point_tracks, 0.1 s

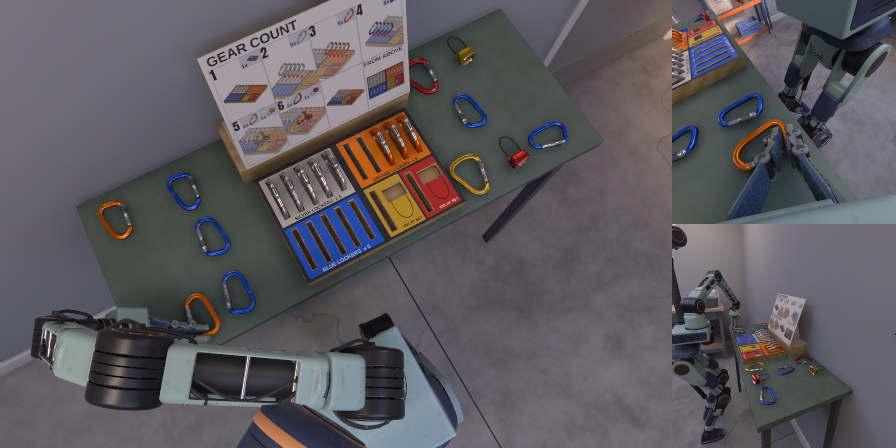R -288 229 1104, 71 12 70, 15 94 -32, 8. Base. Camera 1143, 0 -32 -95
0: (142.4, 334.0, 1.021)
1: (197.0, 326.0, 1.109)
2: (197.9, 339.3, 1.100)
base: (0.000, 0.000, 0.000)

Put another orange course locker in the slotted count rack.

0: (141.1, 333.6, 1.014)
1: (196.3, 327.4, 1.101)
2: (196.9, 337.1, 1.095)
